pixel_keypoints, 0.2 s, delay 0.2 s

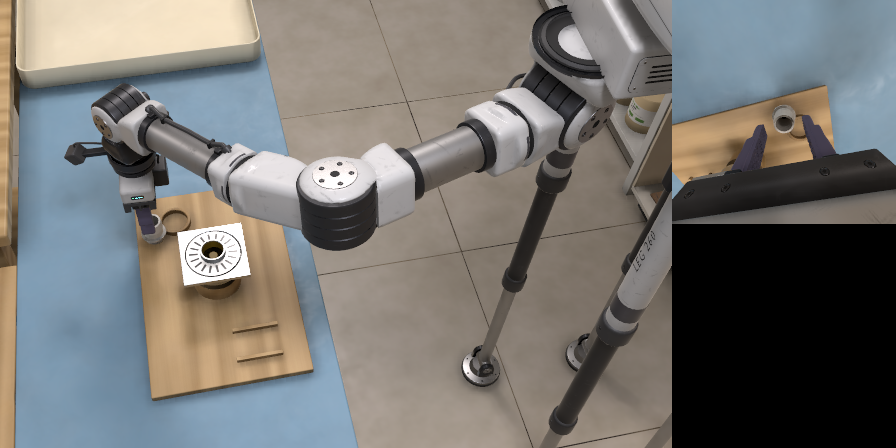R -300 -19 1350, -2 60 80, -18 -79 59, 50. Base. Camera 1156, 2 -60 -80

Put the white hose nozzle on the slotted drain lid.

R303426518315523517313473516
